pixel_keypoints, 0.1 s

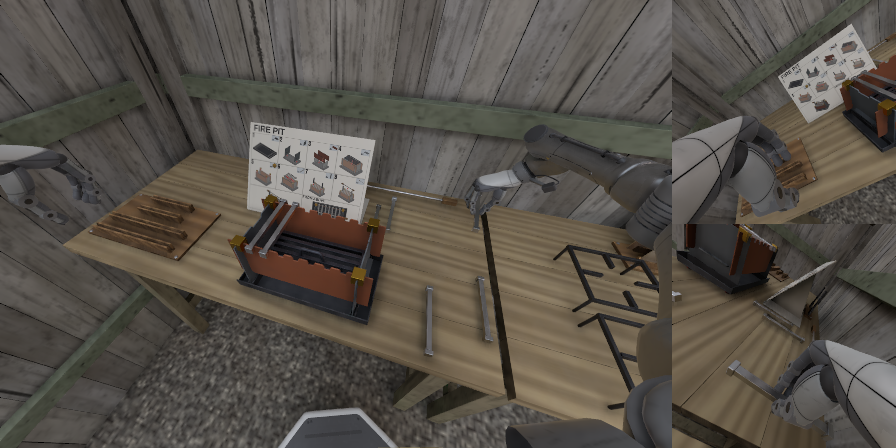R 462 -46 787, -2 72 69, -93 -26 25, 7, tips 16 37 134, 24 60 136, 6 60 135, -11 60 130. L -481 -32 443, 0 69 72, -19 71 -68, 40, tips 14 -23 134, 25 -78 135, 7 -79 136, -11 -79 131. Base. Camera 598, 0 -69 -72

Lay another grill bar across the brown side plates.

R656415439641467447636465444t502525490i498484494m500493496r500499500 L176383498226488503253460495t500500500i500501500m500500500r500501500
